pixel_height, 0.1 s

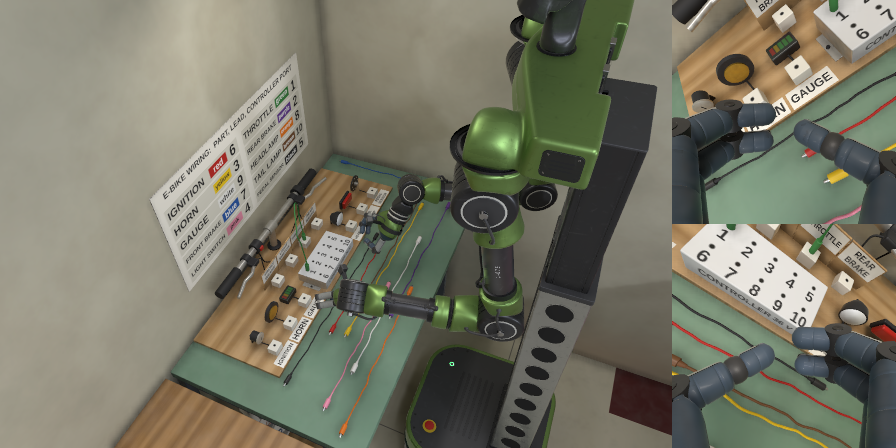R -2 1266 1166, -65 71 28, -8 -43 90, 13, tips 0 -16 130, 12 14 131, -12 15 131. L -116 1267 934, -61 67 42, 78 42 46, 13, tips 0 16 130, 12 -15 130, -12 -15 131. Base. Camera 1390, -5 72 70, 100 7 0

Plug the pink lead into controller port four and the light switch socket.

R369244112509488484499t500500500i500500500m500500500 L325318112480512496501t500500500i500499501m500500500 B500500500
